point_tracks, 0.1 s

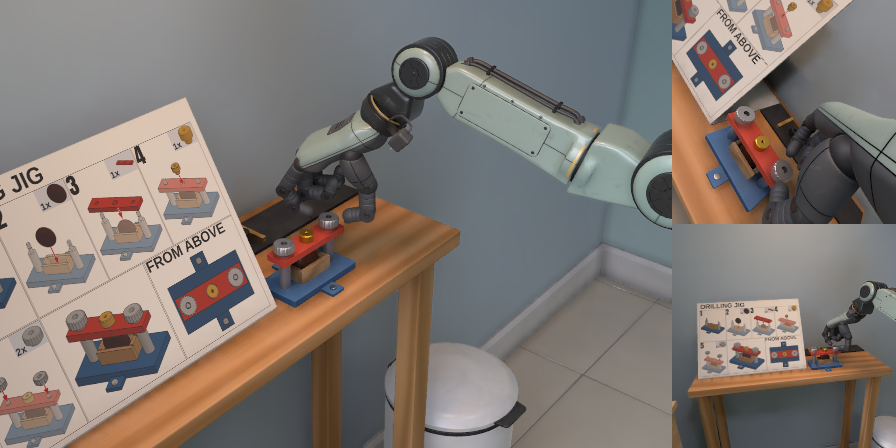R -9 -6 1442, 1 86 51, -97 -12 21, 23, tips 22 27 129, 22 86 130, 8 53 89, -13 48 80. Base. Camera 801, 0 -86 -51
0: (327.5, 141.3, 1.380)
1: (343.3, 220.7, 1.437)
2: (313.4, 217.1, 1.446)
3: (0.022, 0.027, 0.129)
4: (0.022, 0.086, 0.130)
5: (0.008, 0.053, 0.089)
6: (-0.013, 0.048, 0.080)
base: (0.000, 0.000, 0.000)

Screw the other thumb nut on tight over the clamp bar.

0: (328.4, 144.7, 1.383)
1: (343.4, 223.8, 1.440)
2: (314.6, 220.2, 1.449)
3: (0.022, 0.028, 0.129)
4: (0.022, 0.084, 0.130)
6: (-0.014, 0.048, 0.080)
base: (0.000, 0.000, 0.001)
